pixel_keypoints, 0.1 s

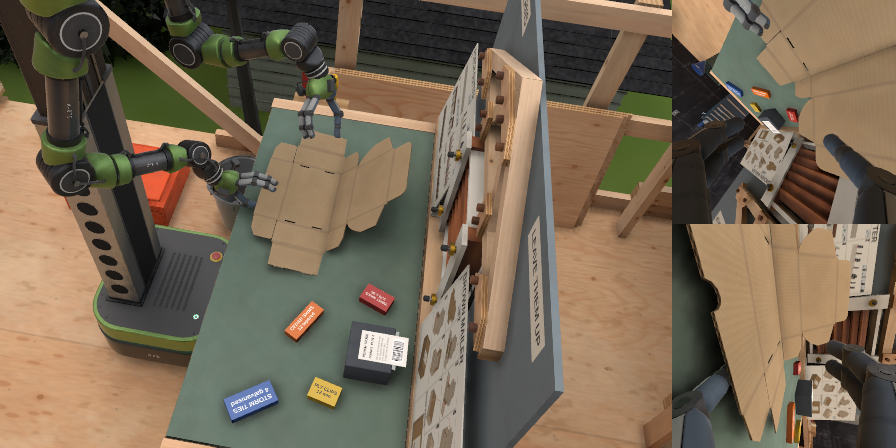R -194 -78 1777, 93 32 17, 32 -53 -78, 90, tips 0 -54 146, 12 53 147, -12 53 147. L -34 -240 1657, 4 99 11, 70 -11 71, 86, tips 0 52 145, 12 -51 146, -12 -51 147. Base. Camera 1472, 6 -60 -80

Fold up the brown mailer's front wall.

R390436500426473498435443502t500500500i500501500m500501500 L477304524492373519476366506t500500500i500500500m500500500 B500500500
